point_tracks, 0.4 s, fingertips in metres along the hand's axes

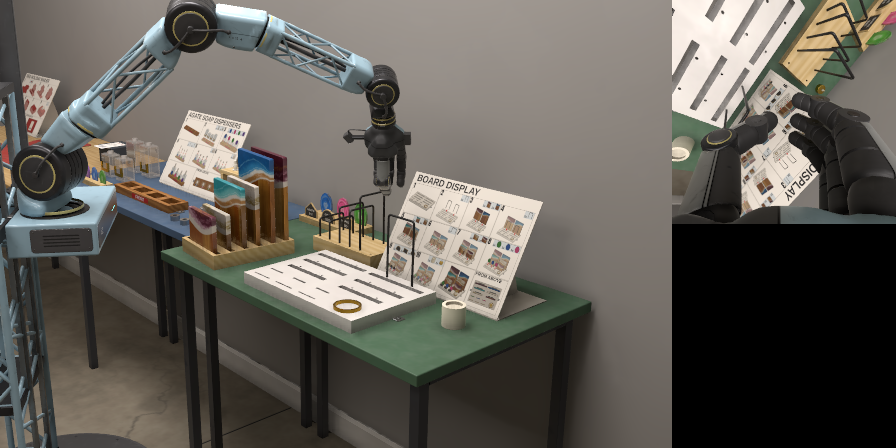R 132 -105 2202, 9 79 60, 20 -60 77, 16, tips 0 -21 175, 30 18 178, 0 19 178, -30 18 178. Base. Camera 812, 0 -96 -29
0: (384.0, 142.2, 2.130)
1: (385.5, 186.2, 2.188)
2: (387.7, 178.1, 2.216)
3 thumb: (0.000, -0.021, 0.175)
4 index: (0.030, 0.018, 0.178)
5 middle: (0.000, 0.019, 0.178)
6 ring: (-0.030, 0.018, 0.178)
base: (0.000, 0.000, 0.000)

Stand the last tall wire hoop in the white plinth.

0: (386.1, 139.2, 2.172)
1: (384.7, 182.4, 2.231)
2: (383.0, 174.6, 2.259)
